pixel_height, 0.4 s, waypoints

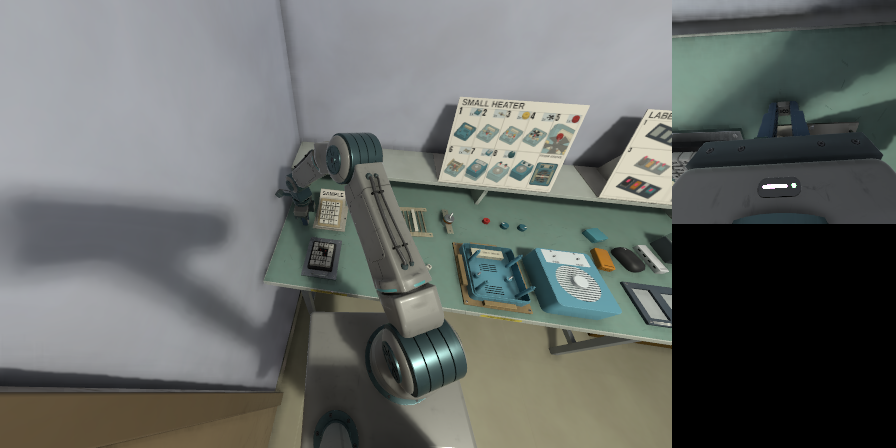R -127 751 584, 1 100 0, 11 0 99, 17. Base. Camera 766, 0 80 60, 100 0 0

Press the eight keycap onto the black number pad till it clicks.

R305218023500500501496 B500500500
